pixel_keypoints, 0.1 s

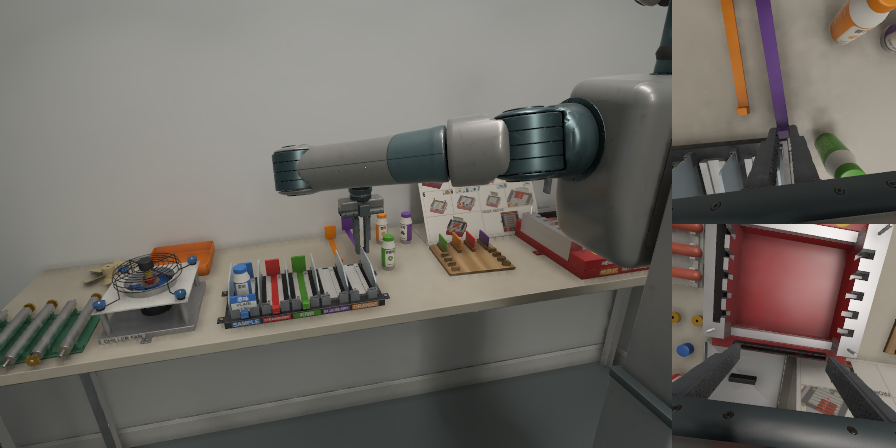R 761 -121 1327, 6 93 38, -98 12 -14, 128. L 81 77 1241, 5 92 38, 97 -13 19, 17. Base. Camera 601, -6 -92 -38

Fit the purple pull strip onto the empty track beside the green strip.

R733390500747440500707448500 L523457480528512480521513482 B500500500
